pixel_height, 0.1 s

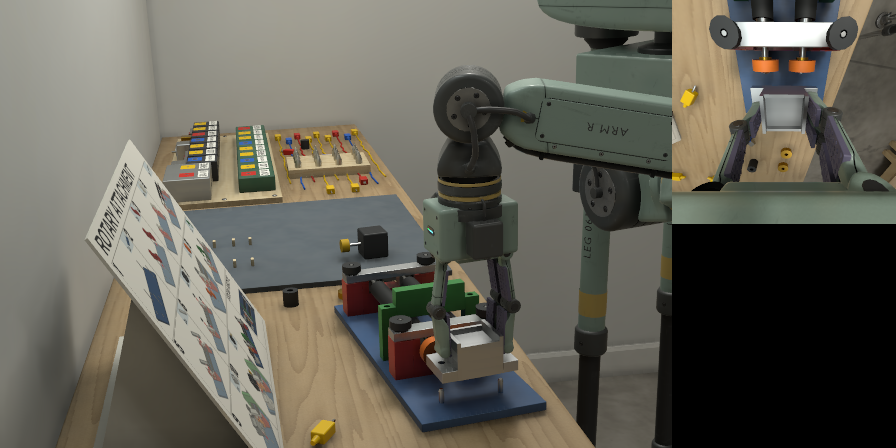R 123 399 903, 0 100 0, 97 -1 26, 51. Base. Camera 483, -1 29 96, 100 5 0

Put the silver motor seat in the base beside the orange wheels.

R470339078500500500492 B500500500
